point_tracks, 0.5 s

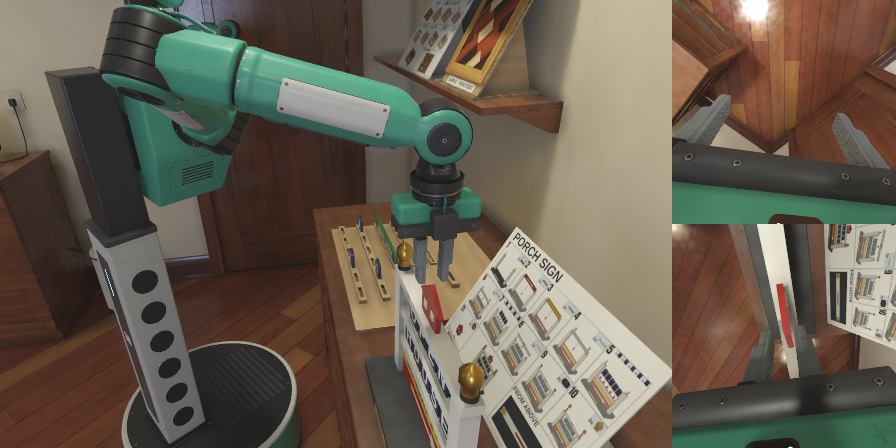R 139 70 643, 5 89 45, 99 -10 9, 22. L -363 -488 1638, 5 90 44, -67 -30 68, 110. Base. Camera 705, -5 -89 -44
0: (434.9, 195.4, 0.589)
1: (416.5, 273.1, 0.641)
2: (444.8, 269.9, 0.644)
10: (232.1, 56.7, 1.585)
11: (228.2, 89.5, 1.682)
12: (246.3, 92.9, 1.594)
base: (0.000, 0.000, 0.000)

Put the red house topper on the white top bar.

0: (383.3, 170.3, 0.566)
1: (343.9, 255.8, 0.614)
2: (421.9, 247.5, 0.624)
10: (231.8, 56.8, 1.586)
11: (227.9, 89.6, 1.683)
12: (246.1, 93.0, 1.594)
